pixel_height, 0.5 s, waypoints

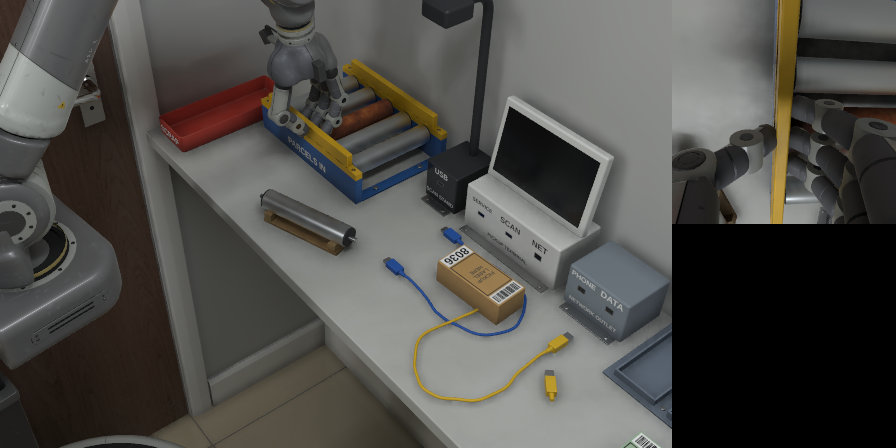R -62 890 1279, 8 100 6, 80 -10 59, 5, tips 0 -17 173, 30 12 177, 0 12 177, -30 12 177. Camera 978, -1 66 75, 100 2 0

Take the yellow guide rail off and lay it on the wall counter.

R298107125500491501495t500527486i500482492m500482492r500482492
